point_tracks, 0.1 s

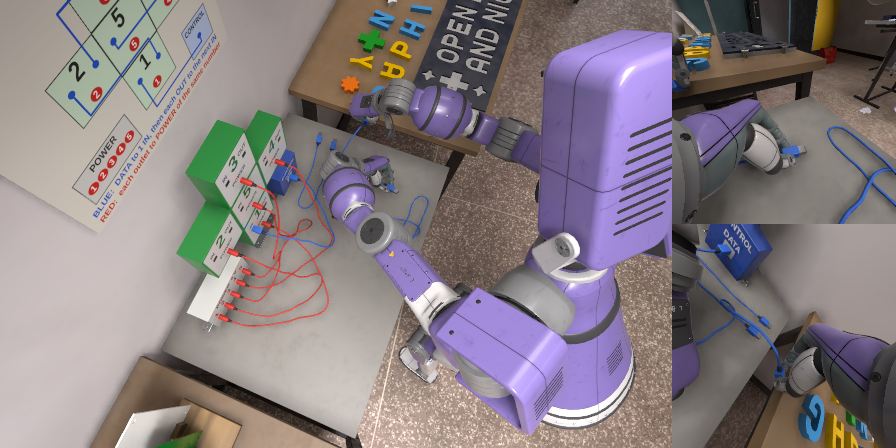R 90 -303 1179, 21 8 97, -93 -28 22, 3, tips 15 34 124, 16 59 126, 7 45 63, -10 43 56. L 157 -116 1200, 46 56 69, -54 79 -28, 3, tips 17 -32 124, 17 -56 125, 7 -43 69, -10 -40 61. Base. Camera 1094, -1 -36 -93
0: (359.6, 104.3, 1.062)
1: (369.5, 120.1, 1.177)
2: (362.1, 118.4, 1.182)
3: (0.015, 0.034, 0.124)
4: (0.016, 0.059, 0.126)
5: (0.007, 0.045, 0.063)
6: (-0.010, 0.043, 0.056)
10: (371.4, 156.8, 1.117)
11: (385.7, 186.8, 1.196)
12: (389.5, 181.0, 1.203)
13: (0.017, -0.032, 0.124)
14: (0.017, -0.056, 0.125)
15: (0.007, -0.043, 0.069)
16: (-0.010, -0.040, 0.061)
base: (0.000, 0.000, 0.000)

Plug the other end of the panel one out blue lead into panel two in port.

0: (359.6, 104.2, 1.063)
1: (369.0, 120.0, 1.177)
2: (362.5, 118.5, 1.182)
3: (0.016, 0.044, 0.121)
4: (0.017, 0.048, 0.123)
5: (0.006, 0.044, 0.063)
10: (371.1, 153.9, 1.107)
11: (385.8, 184.0, 1.186)
12: (389.2, 178.8, 1.192)
13: (0.017, -0.050, 0.118)
14: (0.019, -0.039, 0.118)
15: (0.007, -0.043, 0.066)
16: (-0.010, -0.040, 0.058)
